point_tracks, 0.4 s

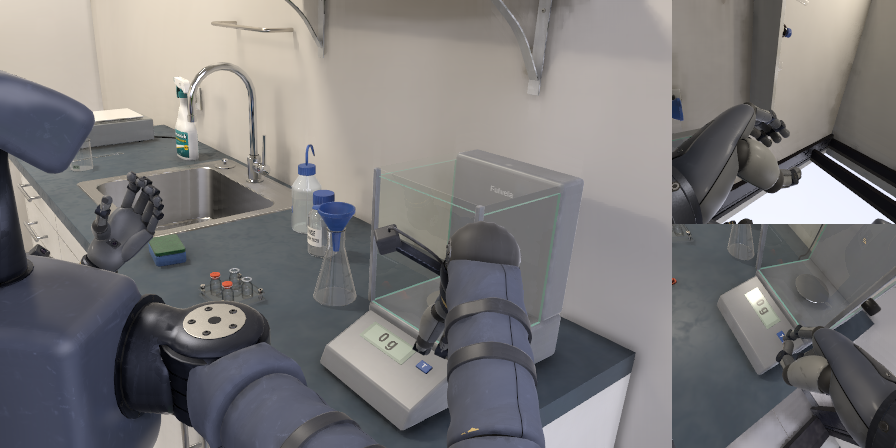R 112 186 765, -29 91 29, 35 -18 92, 0, tips 33 78 94, 28 110 121, 5 40 64, -10 38 59, -22 38 55. L -327 -50 925, 32 -59 -75, -48 58 -66, 44, tips 15 -17 124, 21 -76 125, 4 -76 125, -13 -77 121, -28 -78 110. Camera 563, 2 -93 -36
0: (457.8, 286.9, 0.729)
1: (422.4, 374.1, 0.755)
2: (425.8, 367.6, 0.774)
3: (0.033, 0.078, 0.094)
4: (0.028, 0.110, 0.121)
5: (0.005, 0.040, 0.064)
6: (-0.010, 0.038, 0.059)
7: (-0.022, 0.038, 0.055)
10: (116.5, 235.5, 1.015)
11: (105.0, 202.2, 0.904)
12: (134.8, 179.2, 0.947)
13: (0.015, -0.017, 0.124)
14: (0.021, -0.076, 0.125)
15: (0.004, -0.076, 0.125)
16: (-0.013, -0.077, 0.121)
17: (-0.028, -0.078, 0.110)

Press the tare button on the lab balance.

0: (486.9, 273.6, 0.669)
1: (447.5, 371.0, 0.689)
2: (450.1, 364.7, 0.707)
3: (0.033, 0.078, 0.095)
4: (0.029, 0.110, 0.122)
10: (116.7, 235.5, 1.014)
11: (105.2, 202.1, 0.904)
12: (135.1, 179.1, 0.946)
17: (-0.028, -0.078, 0.109)
